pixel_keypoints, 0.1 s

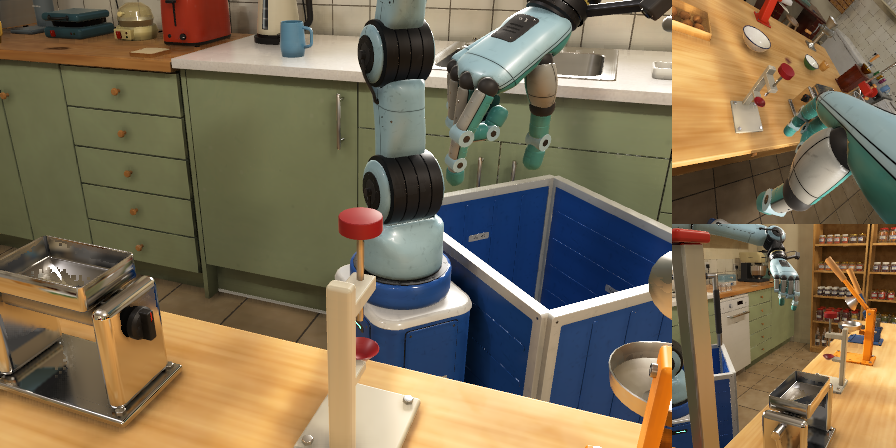R 172 -66 707, -3 89 46, -89 19 -42, 60, tips 18 1 148, 18 106 149, 7 52 89, -12 48 79, -25 46 71. Camera 1279, -1 -91 -41

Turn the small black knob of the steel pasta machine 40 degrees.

R624250474627409480580424480t500511500i500490500m500501500r500500501l500501499
